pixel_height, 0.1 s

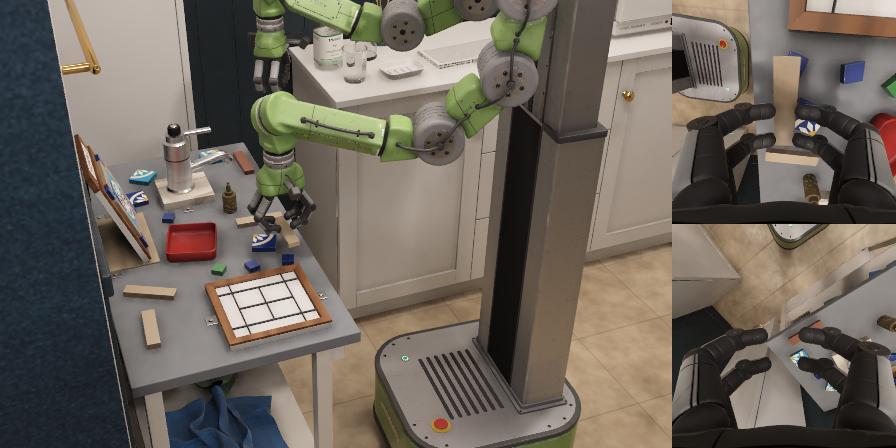R -152 875 1935, 0 100 0, -20 0 -98, 30, tips 18 -23 130, 18 23 131, -18 23 131, -18 -23 131. L -116 1001 1547, 1 100 1, -92 1 -38, 18, tips 18 18 131, 18 -16 130, -18 -16 130, -18 18 131. Base. Camera 1049, 0 54 84, 100 1 0

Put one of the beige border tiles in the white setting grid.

R273089175500500500499t500500500i500501500m500501500r500499500 L284246046499501500485t500492495i500514493m500514492r500485492 B500500500
